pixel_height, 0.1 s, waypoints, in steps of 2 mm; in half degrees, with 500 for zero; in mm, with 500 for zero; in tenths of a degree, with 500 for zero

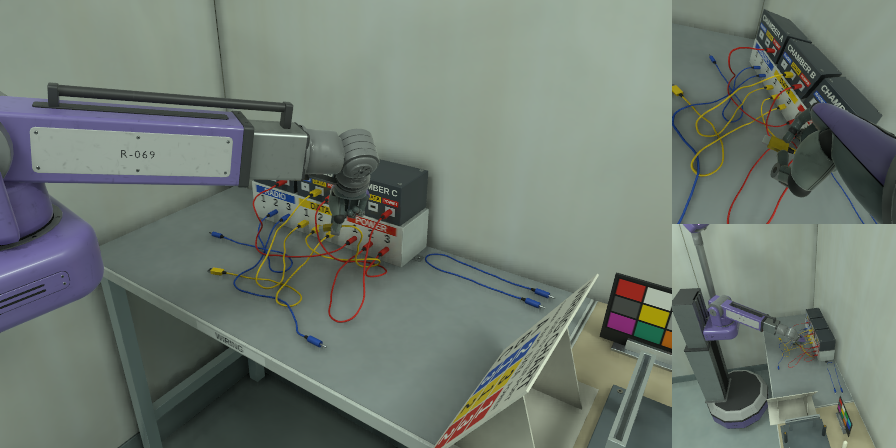R -11 514 965, -16 99 -4, 6 5 100, 0, tips 17 35 104, 20 60 104, 7 32 70, -8 29 64, -17 31 56. Base. Camera 1423, -1 46 89, 100 2 0

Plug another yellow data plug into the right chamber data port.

R335224457501542500501t502509495i501491495m500500500r500500500l501499502 B501500500
